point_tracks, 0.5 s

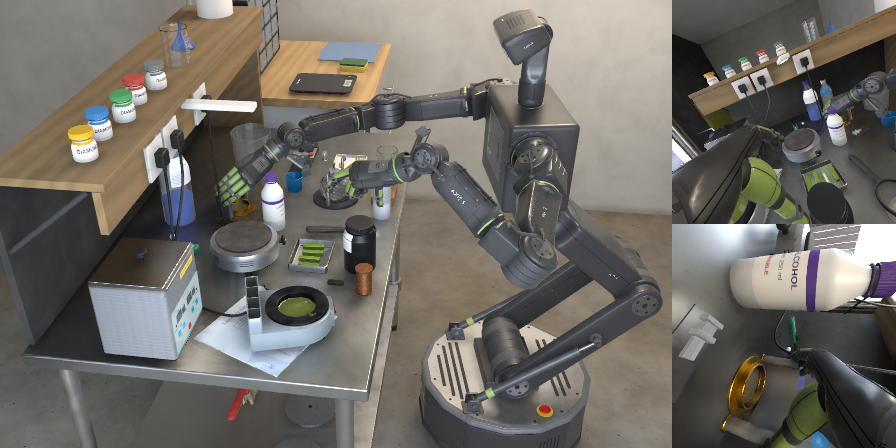R -283 -94 2100, -69 44 57, -33 51 -79, 96, tips 16 -19 119, 21 114 119, 4 110 124, -13 106 121, -28 104 103. L 47 -68 1719, -28 59 76, 94 32 10, 96, tips 15 12 123, 23 -105 124, 6 -107 125, -10 -41 66, -21 -39 60. Base. Camera 1873, -2 -85 -52
0: (261.2, 168.8, 2.031)
1: (243.0, 180.0, 2.146)
2: (224.7, 199.5, 2.054)
3: (0.016, -0.019, 0.119)
4: (0.021, 0.114, 0.119)
5: (0.004, 0.110, 0.124)
6: (-0.013, 0.106, 0.121)
7: (-0.028, 0.104, 0.103)
10: (372.0, 159.2, 1.628)
11: (379.0, 201.5, 1.724)
12: (331.6, 185.0, 1.713)
13: (0.015, 0.012, 0.123)
14: (0.023, -0.105, 0.124)
15: (0.006, -0.107, 0.125)
16: (-0.010, -0.041, 0.066)
17: (-0.021, -0.039, 0.060)
base: (0.000, 0.000, 0.000)

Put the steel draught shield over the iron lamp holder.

0: (261.1, 169.2, 2.032)
1: (242.8, 180.5, 2.147)
2: (224.6, 199.8, 2.054)
3: (0.014, -0.002, 0.123)
4: (0.020, 0.098, 0.124)
5: (0.005, 0.095, 0.126)
6: (-0.012, 0.103, 0.122)
10: (371.9, 159.2, 1.628)
11: (379.0, 201.5, 1.725)
12: (331.5, 185.0, 1.713)
13: (0.015, 0.013, 0.123)
14: (0.023, -0.106, 0.125)
15: (0.006, -0.106, 0.126)
16: (-0.010, -0.040, 0.065)
